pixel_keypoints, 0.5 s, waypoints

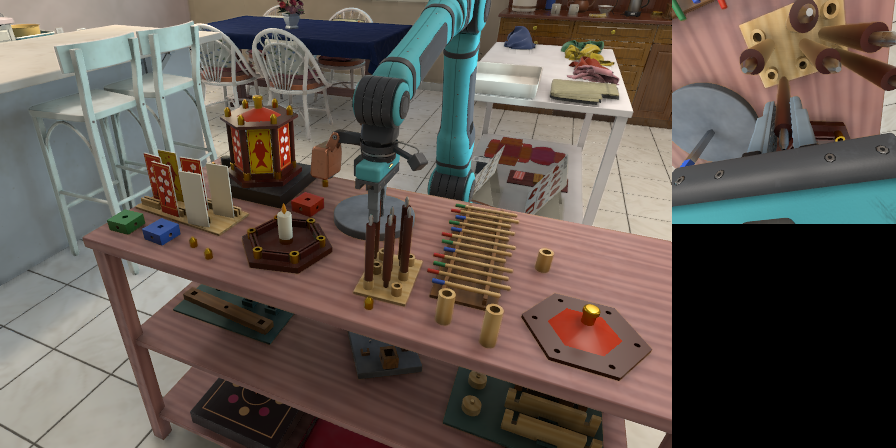R 81 -23 917, 1 86 51, -45 46 -77, 16. Camera 1336, 0 -86 -51

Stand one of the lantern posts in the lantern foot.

R513351450512438448511445459
